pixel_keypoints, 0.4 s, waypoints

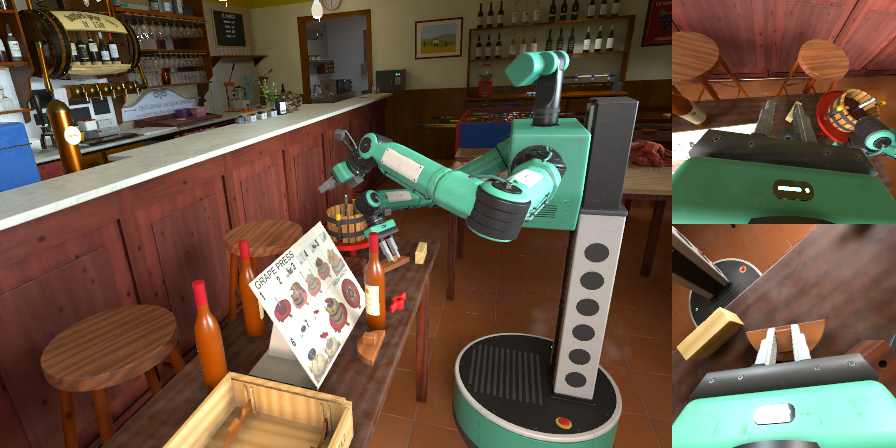R 197 112 1457, 42 90 -14, -78 28 -56, 22. L -26 -107 1217, -62 40 67, 59 -32 74, 28. Base. Camera 665, -6 -94 -35

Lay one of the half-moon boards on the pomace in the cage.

R543479496556526486552529497 L517412499495440500485446500 B500500500
